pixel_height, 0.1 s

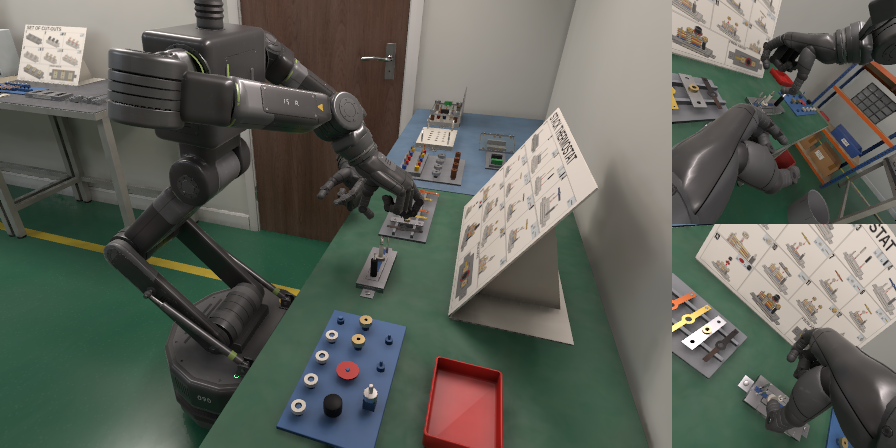R 109 400 724, 0 100 0, 98 0 -18, 36, tips 15 10 117, 16 78 110, 6 44 74, -10 40 66, -21 39 60. L -8 421 850, -67 21 -72, -73 0 68, 19, tips 15 -23 125, 15 -71 125, 6 -44 74, -10 -40 66, -21 -39 60. Base. Camera 491, 1 50 87, 100 -1 0

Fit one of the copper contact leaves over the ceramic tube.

R395208092500478500486t501511489i502491498m500499500l500500500 L329197070500500500501t500500500i499500500m500500501r500499500l500500500 B500500500
